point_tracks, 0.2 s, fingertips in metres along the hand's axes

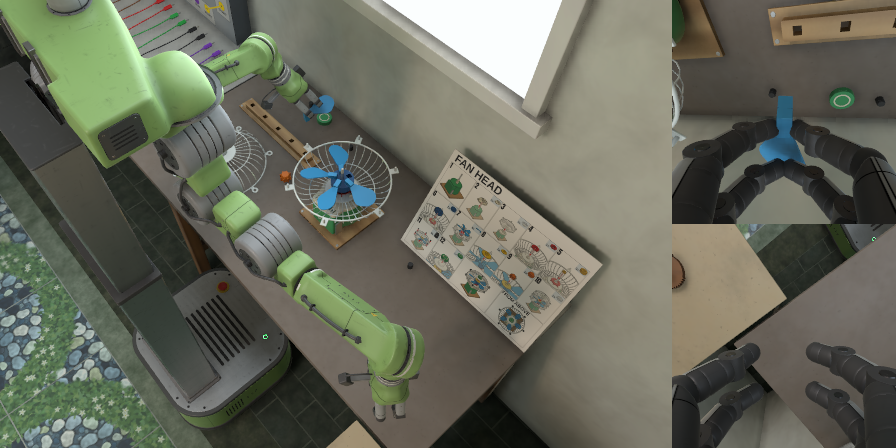R 94 335 1140, 0 53 85, -12 -84 53, 36, tips 19 -26 147, 18 26 146, -18 26 147, -18 -26 147. L -65 -318 1568, 47 32 82, -53 -64 56, 6, tips 18 11 146, 18 -11 146, -18 -5 146, -18 6 146. Base. Camera 1350, 0 -54 -84
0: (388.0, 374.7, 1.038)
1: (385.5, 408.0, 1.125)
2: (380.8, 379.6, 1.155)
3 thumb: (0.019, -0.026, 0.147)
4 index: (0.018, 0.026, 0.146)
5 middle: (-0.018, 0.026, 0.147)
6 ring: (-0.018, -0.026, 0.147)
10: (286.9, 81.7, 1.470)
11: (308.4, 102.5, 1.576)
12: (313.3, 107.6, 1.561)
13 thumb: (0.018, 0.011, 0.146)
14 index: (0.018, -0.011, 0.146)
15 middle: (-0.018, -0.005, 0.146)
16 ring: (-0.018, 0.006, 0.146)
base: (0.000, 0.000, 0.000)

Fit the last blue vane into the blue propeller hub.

0: (388.2, 374.8, 1.039)
1: (385.6, 408.1, 1.126)
2: (380.9, 379.7, 1.155)
6 ring: (-0.018, -0.025, 0.147)
10: (295.9, 91.3, 1.425)
11: (321.0, 112.5, 1.524)
12: (324.7, 116.5, 1.512)
13 thumb: (0.018, -0.002, 0.140)
14 index: (0.018, 0.007, 0.137)
15 middle: (-0.018, 0.012, 0.137)
16 ring: (-0.018, -0.010, 0.138)
